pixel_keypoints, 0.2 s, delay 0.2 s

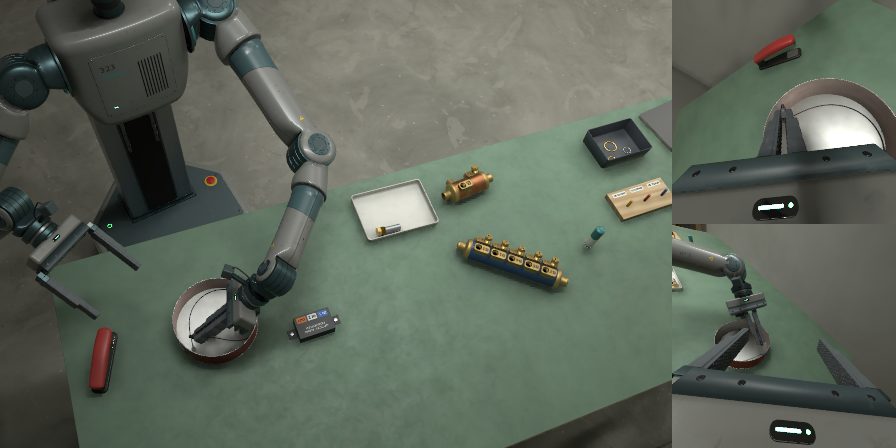R -462 134 1326, 75 63 20, -40 67 -63, 128. L -317 261 1494, -72 57 40, -13 -68 73, 9. Camera 1512, 7 -50 -86

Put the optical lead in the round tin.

R232540500300557500257634500 L385618524357652526355661530
